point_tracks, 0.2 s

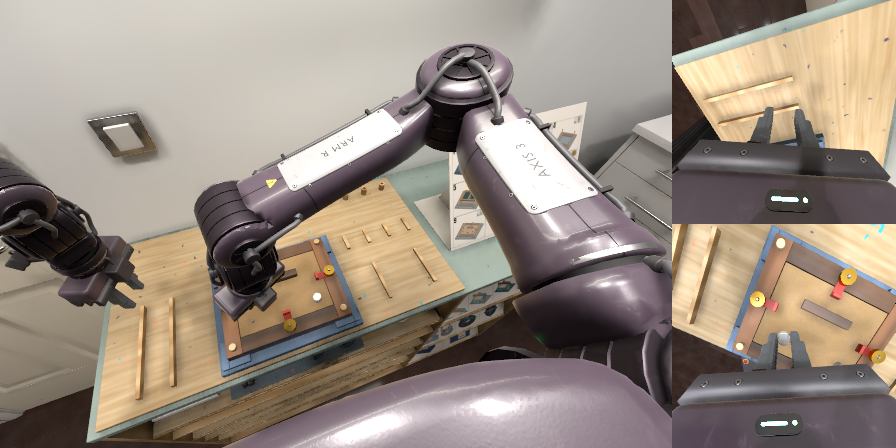R -159 144 544, -20 47 86, 64 -60 48, 17. L -399 137 549, 0 62 78, -2 -78 62, 28. Base. Camera 632, 0 -62 -78
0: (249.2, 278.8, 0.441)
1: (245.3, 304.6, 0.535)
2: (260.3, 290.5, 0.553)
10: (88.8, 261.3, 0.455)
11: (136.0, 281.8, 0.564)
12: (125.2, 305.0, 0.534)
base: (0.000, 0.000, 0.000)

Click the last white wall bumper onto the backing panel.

0: (239.2, 294.6, 0.432)
1: (240.6, 314.6, 0.530)
2: (248.9, 306.7, 0.539)
